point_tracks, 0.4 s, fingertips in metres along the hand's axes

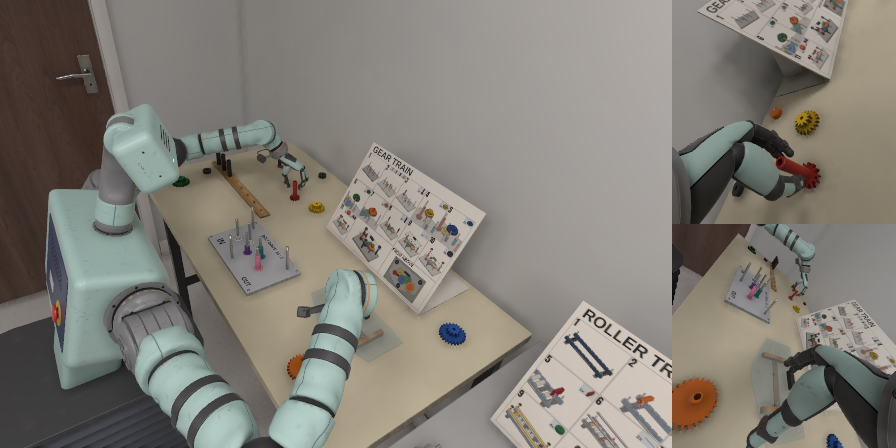R 0 198 886, -7 81 59, 2 -59 81, 81, tips 13 -10 103, 18 89 104, 3 90 105. L -140 -130 1442, -7 81 58, -100 -7 -2, 24, tips 13 -20 104, 20 -57 105, 5 -57 105. Base. Camera 807, 7 -81 -59
0: (339.7, 276.2, 0.816)
1: (334.7, 338.6, 0.845)
2: (335.4, 301.1, 0.927)
3 thumb: (0.013, -0.010, 0.103)
4 index: (0.018, 0.089, 0.104)
5 middle: (0.003, 0.090, 0.105)
10: (293.9, 151.9, 1.372)
11: (286.8, 183.7, 1.442)
12: (300.0, 184.7, 1.443)
13 thumb: (0.013, -0.020, 0.104)
14 index: (0.020, -0.057, 0.105)
15 middle: (0.005, -0.057, 0.105)
base: (0.000, 0.000, 0.000)

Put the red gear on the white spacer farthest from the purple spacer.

0: (339.7, 276.3, 0.815)
1: (334.7, 338.8, 0.845)
2: (335.4, 301.2, 0.926)
10: (293.7, 157.0, 1.382)
11: (288.5, 188.5, 1.452)
12: (297.9, 189.2, 1.453)
13 thumb: (0.013, -0.026, 0.104)
14 index: (0.020, -0.048, 0.105)
15 middle: (0.005, -0.049, 0.105)
